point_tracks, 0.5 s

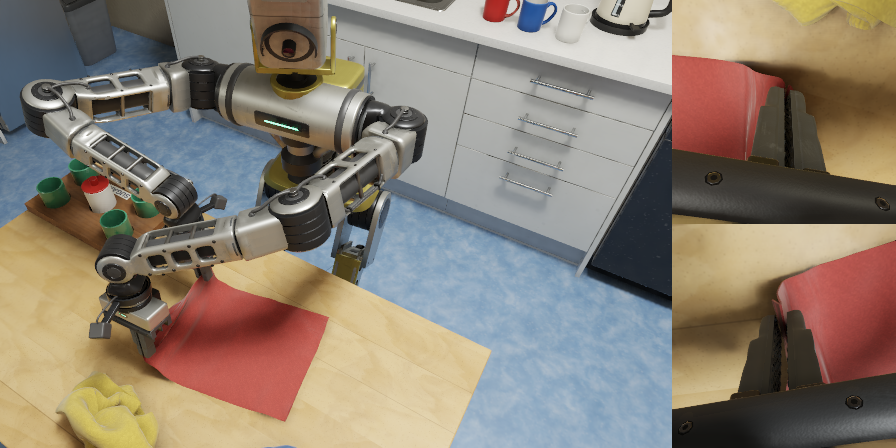R -269 100 1051, 6 71 71, 92 24 -32, 7. L -341 224 929, -2 81 58, -89 -28 37, 3. Base. Camera 1691, 1 -69 -72
0: (187.1, 231.0, 0.967)
1: (197.2, 270.2, 1.055)
2: (208.3, 273.7, 1.047)
10: (131.4, 298.9, 0.859)
11: (140.8, 345.1, 0.933)
12: (150.3, 349.8, 0.925)
base: (0.000, 0.000, 0.000)

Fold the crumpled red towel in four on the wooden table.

0: (195.4, 222.1, 0.937)
1: (204.3, 263.1, 1.026)
2: (215.9, 266.9, 1.018)
10: (138.4, 292.0, 0.828)
11: (146.9, 340.2, 0.902)
12: (155.9, 344.3, 0.896)
